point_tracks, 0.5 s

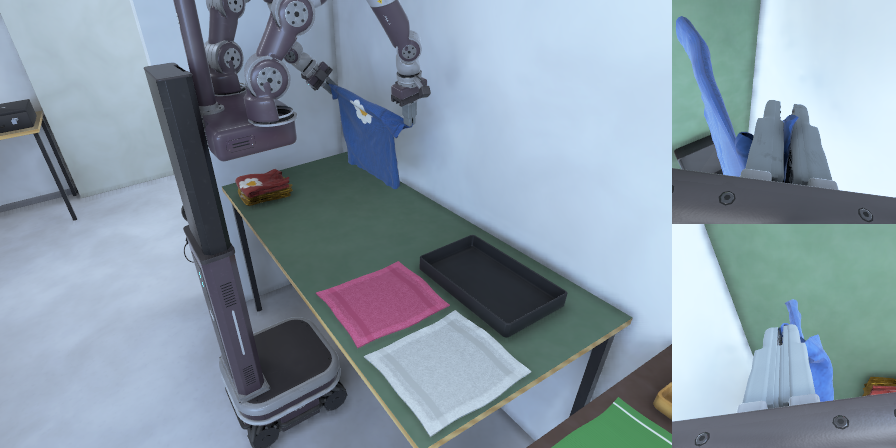R 222 -313 1277, 13 71 70, -84 45 -30, 2. L 8 -502 1628, 74 57 36, 62 -79 -4, 9. Base. Camera 1629, -7 -85 -52
0: (408.2, 82.0, 1.193)
1: (411.4, 117.9, 1.280)
2: (405.6, 120.7, 1.273)
10: (313.4, 71.0, 1.586)
11: (339.5, 89.6, 1.628)
12: (334.9, 95.6, 1.629)
base: (0.000, 0.000, 0.000)

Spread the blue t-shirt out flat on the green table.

0: (406.7, 81.5, 1.194)
1: (410.0, 117.6, 1.280)
2: (404.8, 120.1, 1.274)
10: (312.1, 70.8, 1.587)
11: (338.0, 89.6, 1.629)
12: (334.0, 94.9, 1.630)
base: (-0.002, 0.001, 0.000)
